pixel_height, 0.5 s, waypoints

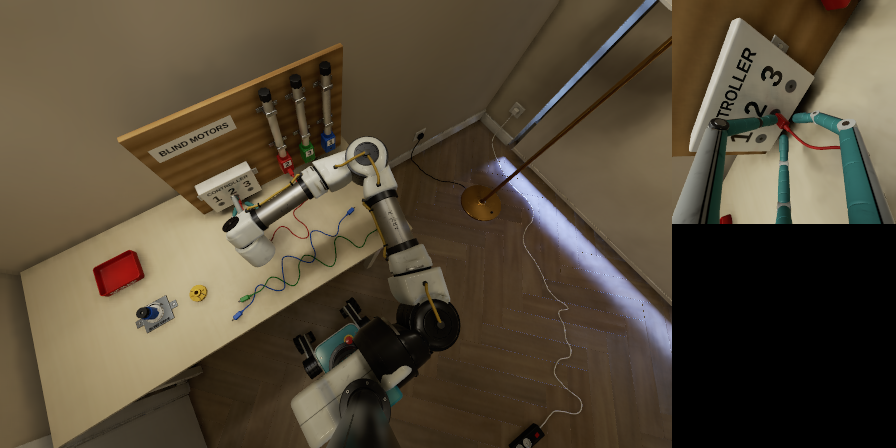R -333 837 395, -43 56 71, 29 83 -48, 29, tips 0 -18 199, 19 11 199, -20 12 199. Camera 914, 0 93 36, 100 0 0

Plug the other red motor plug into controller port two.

R240204072498499499506t500494501i503501501m500500500
